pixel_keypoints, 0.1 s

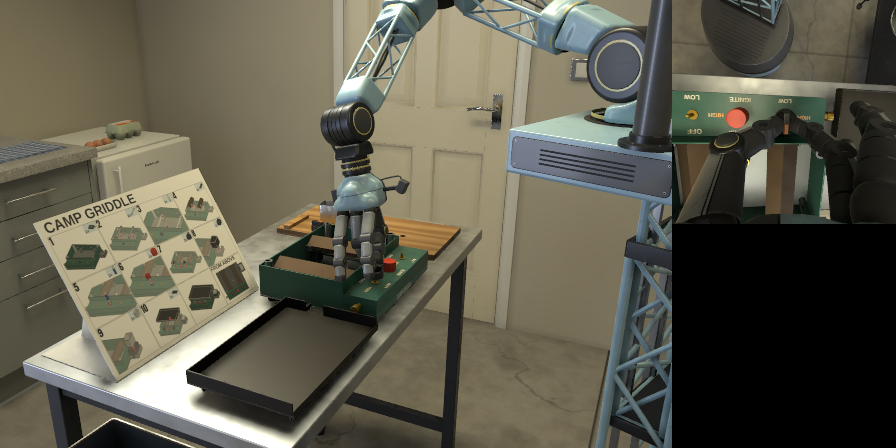R 78 69 1311, 20 97 14, -46 22 -86, 7, tips 0 -12 175, 30 95 176, 0 18 178, -30 95 176. Base. Camera 611, -1 -94 -33

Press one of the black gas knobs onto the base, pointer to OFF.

R526468501538550499535554503t500507497m500489496r500500499 B500500500
